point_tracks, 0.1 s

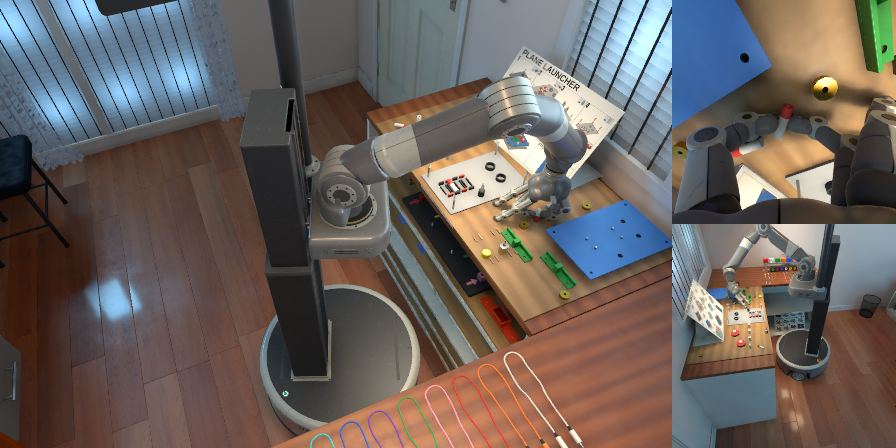R 605 -24 1489, 4 65 76, -98 -11 15, 11, tips 0 -19 157, 30 116 164, 0 15 159, -30 117 164. Base. Camera 1955, -5 -65 -76
0: (547.2, 187.1, 1.397)
1: (541.1, 215.7, 1.486)
2: (530.5, 214.6, 1.491)
3: (0.000, -0.019, 0.157)
4: (0.030, 0.116, 0.164)
5: (0.000, 0.015, 0.159)
6: (-0.030, 0.117, 0.164)
base: (0.000, 0.000, 0.000)

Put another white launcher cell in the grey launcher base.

0: (546.7, 187.6, 1.399)
1: (542.6, 216.3, 1.487)
2: (529.6, 215.1, 1.493)
3: (0.000, -0.022, 0.157)
4: (0.030, 0.112, 0.167)
5: (0.000, 0.018, 0.159)
6: (-0.030, 0.116, 0.164)
